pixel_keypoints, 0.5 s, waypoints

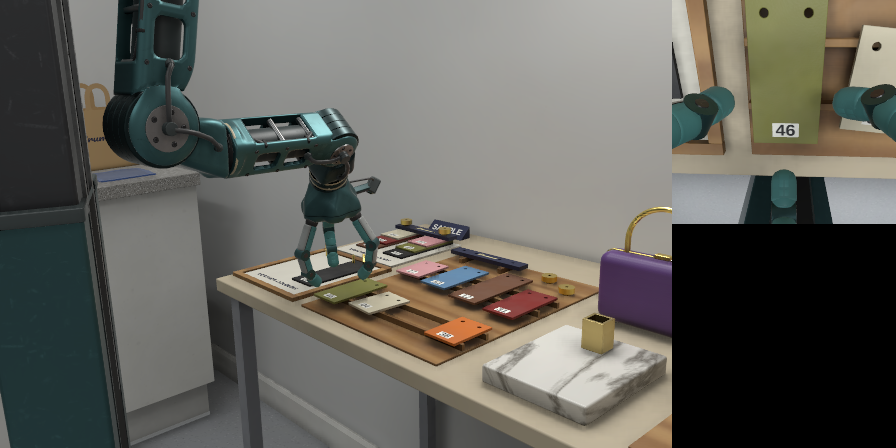R 2 73 1076, 9 94 33, 15 31 -94, 70, tips 0 -44 153, 37 22 152, -37 21 152. Base. Camera 1193, -4 -97 -24

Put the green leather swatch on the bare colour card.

R499492519498585508506611511t500500500i500500500m500500500 B500500500
